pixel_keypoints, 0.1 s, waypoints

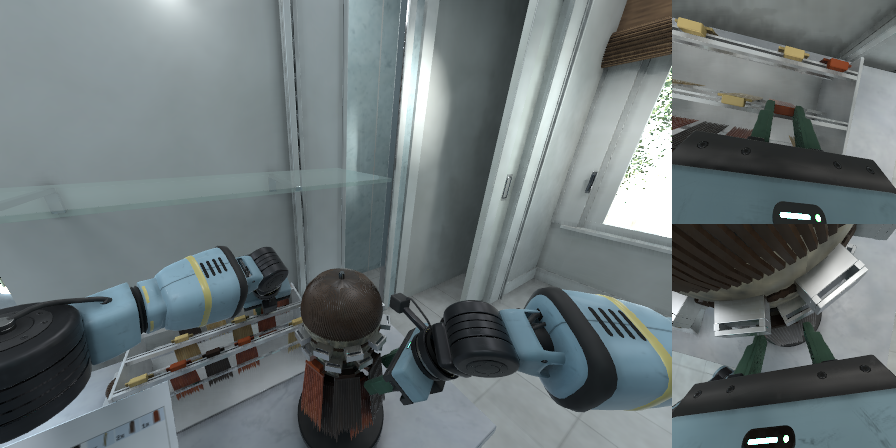R 82 277 415, -48 63 61, 61 -27 75, 52. L -195 233 622, -24 66 71, 88 -16 44, 27. Base. Camera 597, 0 -94 -34

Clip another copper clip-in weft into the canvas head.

R589695500533745498551700499 L427574476434605476420610484 B500500500
